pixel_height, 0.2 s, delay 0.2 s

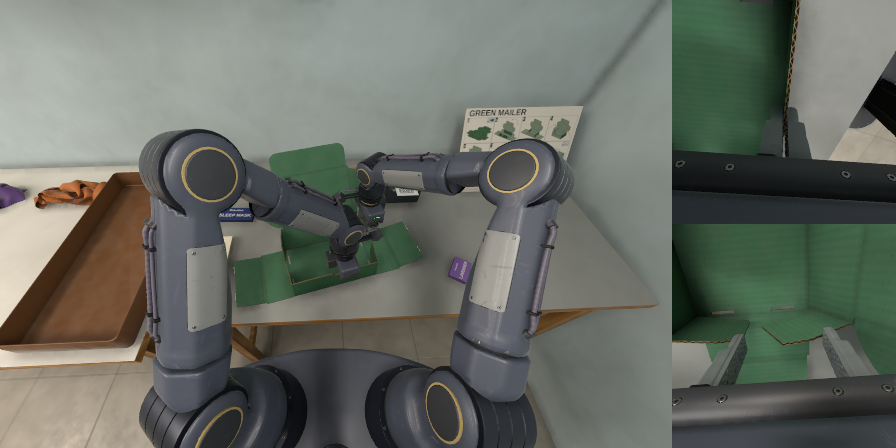R 91 627 483, -1 100 3, -29 -3 96, 77. L 20 655 333, 1 100 0, 29 0 -96, 3. Base. Head 0 52. Camera 721, 0 79 61, 100 0 0

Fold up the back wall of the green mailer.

R369235085497500499484 L342273058500499500497 B500500500 E500500
